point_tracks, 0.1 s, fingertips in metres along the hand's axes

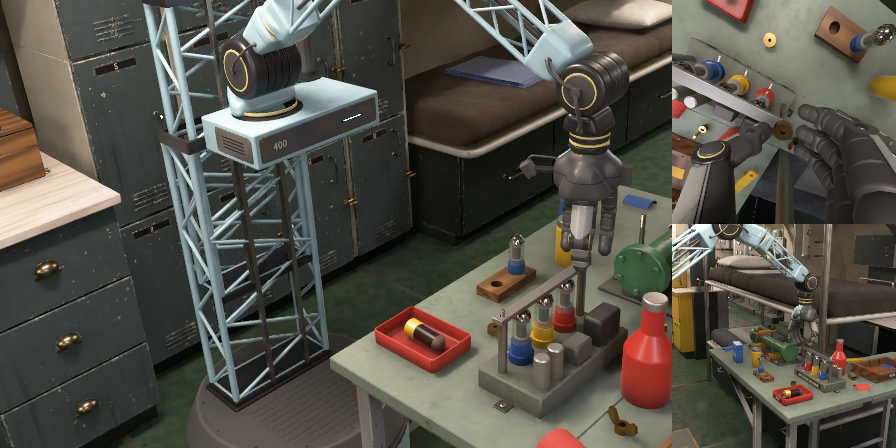R 402 40 1303, 9 89 45, 39 -45 81, 33, tips 0 -29 176, 30 26 178, 0 27 178, -30 26 178. Camera 826, -9 -89 -45
0: (586.2, 180.3, 1.249)
1: (580.3, 255.5, 1.281)
2: (584.8, 240.2, 1.324)
3 thumb: (0.000, -0.029, 0.176)
4 index: (0.030, 0.026, 0.178)
5 middle: (0.000, 0.027, 0.178)
6 ring: (-0.030, 0.026, 0.178)

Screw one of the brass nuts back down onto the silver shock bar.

0: (586.3, 180.5, 1.248)
1: (580.6, 254.4, 1.285)
2: (584.8, 241.7, 1.320)
3 thumb: (0.000, -0.023, 0.176)
4 index: (0.030, 0.021, 0.178)
5 middle: (0.000, 0.022, 0.178)
6 ring: (-0.030, 0.021, 0.178)
